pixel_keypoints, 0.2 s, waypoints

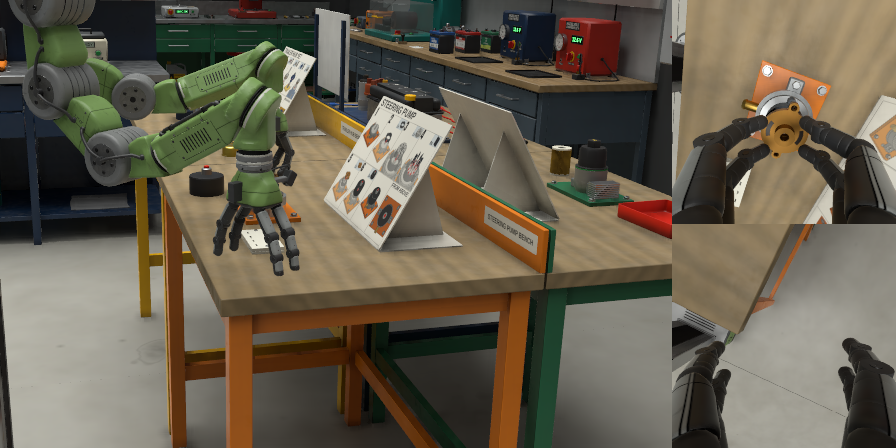R -136 53 1541, -2 96 28, 74 20 -64, 126, tips 18 -74 147, 18 74 147, -18 74 147, -18 -74 147. L -161 -124 2140, -2 96 29, 83 -14 55, 34, tips 19 24 145, 18 -26 146, -18 -24 146, -18 25 146. Base. Camera 589, 2 -96 -28

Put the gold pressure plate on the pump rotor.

R418442500390532500449560500i500500500m500500500 L431349501437423499424426503t499476489i500538481m500537481r500463481 B499501500
